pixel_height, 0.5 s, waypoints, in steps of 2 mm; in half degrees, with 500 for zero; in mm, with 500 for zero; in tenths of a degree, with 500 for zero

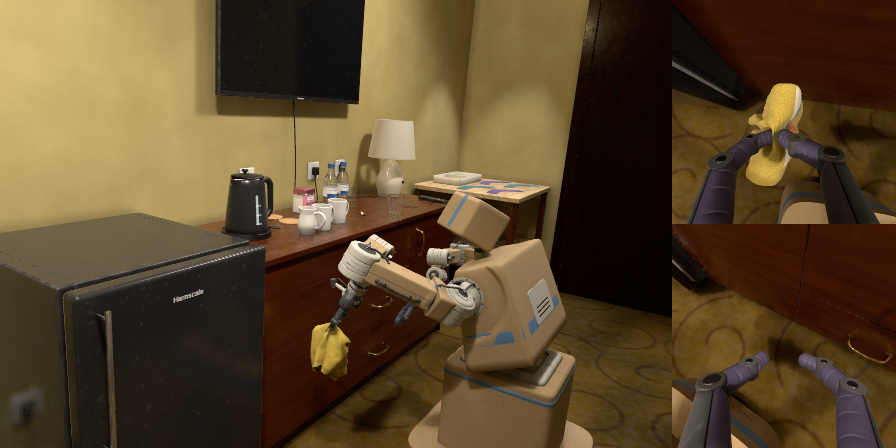R 285 801 1898, -56 83 1, 12 7 99, 33, tips 0 -25 146, 0 24 146. L 34 692 1581, -39 90 18, 42 0 91, 0, tips 0 0 144, 0 -17 145. Base. Camera 1232, 1 22 98, 100 -5 0

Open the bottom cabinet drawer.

R402325194468553523499t500500500i500500500 L334325270t500477484i500537478 B500500500
